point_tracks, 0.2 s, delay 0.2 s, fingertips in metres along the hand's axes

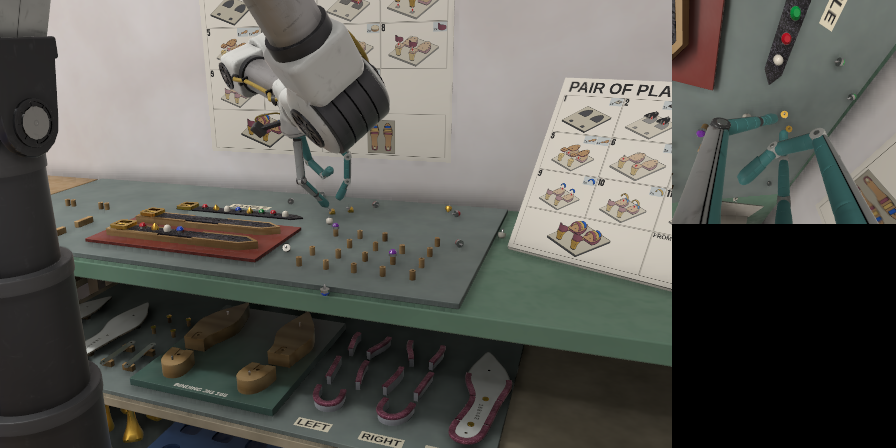R -13 -52 1213, 29 82 50, 45 -57 68, 39, tips 0 -17 199, -38 -22 123, -15 8 200. Base. Camera 361, -3 -95 -30
0: (309.0, 140.3, 1.153)
1: (321.1, 204.2, 1.193)
2: (335.4, 187.3, 1.233)
3 thumb: (0.000, -0.017, 0.199)
4 index: (-0.038, -0.022, 0.123)
5 middle: (-0.015, 0.008, 0.200)
base: (0.000, 0.000, 0.000)

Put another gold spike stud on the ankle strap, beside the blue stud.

0: (327.3, 136.6, 1.158)
1: (316.5, 199.4, 1.203)
2: (344.8, 192.6, 1.224)
3 thumb: (0.000, -0.018, 0.200)
5 middle: (-0.016, 0.008, 0.200)
